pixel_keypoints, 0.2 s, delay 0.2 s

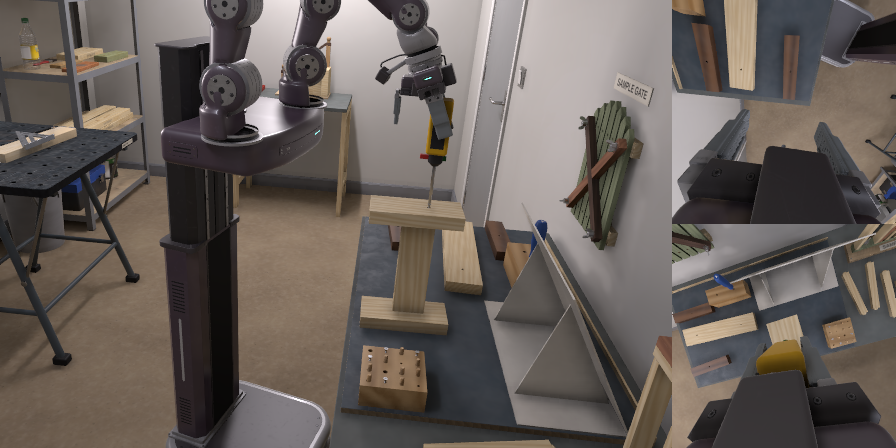R 212 -187 1117, 33 89 31, -20 39 -90, 46. L 223 -291 1617, -5 91 42, -98 -12 14, 94. Base. Camera 1572, 6 -91 -41

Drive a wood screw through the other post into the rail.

R589276503606360499605370507 L582281500557342500597348500 B500500500
